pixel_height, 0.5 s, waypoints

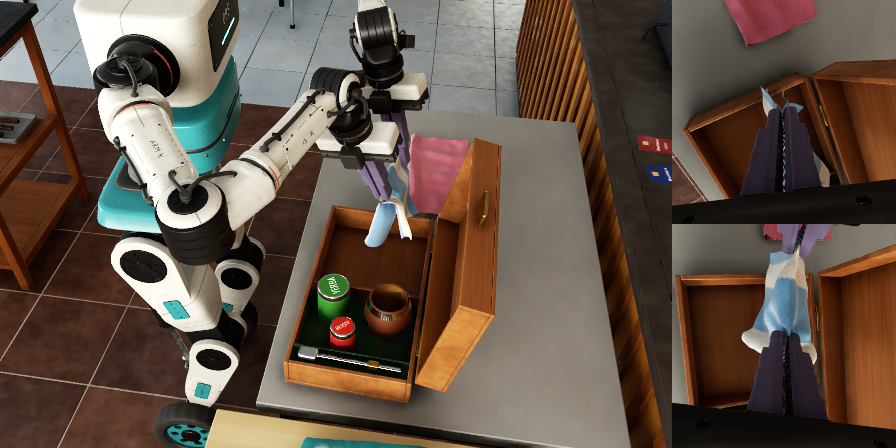R 86 774 890, 33 92 20, 89 -23 -39, 3. L 126 773 983, 23 97 -8, 89 -24 -40, 3. Base. Camera 973, 0 69 72, 100 0 0

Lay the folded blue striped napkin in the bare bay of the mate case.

R394236143495476492502 L403195145495476492503 B500500500
